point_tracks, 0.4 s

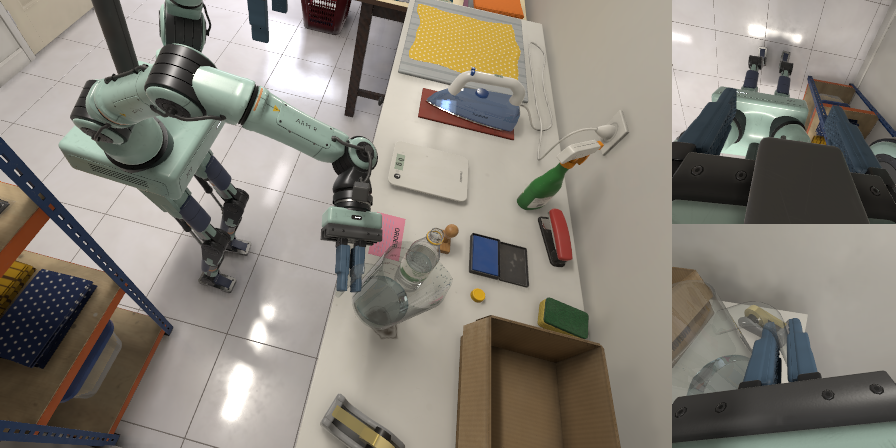R 21 99 598, -5 97 -25, -96 -12 -26, 13. L -117 -367 652, -10 54 84, -23 81 -54, 94. Camera 769, 10 -54 -84
0: (351.1, 213.1, 0.628)
1: (357.3, 284.1, 0.603)
2: (338.4, 282.6, 0.594)
10: (265.6, -62.4, 0.552)
11: (258.4, 34.3, 0.621)
12: (279.5, 2.3, 0.683)

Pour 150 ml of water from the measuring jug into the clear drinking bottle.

0: (356.7, 226.6, 0.697)
1: (348.1, 289.8, 0.668)
2: (337.4, 287.2, 0.669)
10: (265.5, -62.6, 0.552)
11: (258.3, 34.1, 0.621)
12: (279.4, 2.1, 0.683)
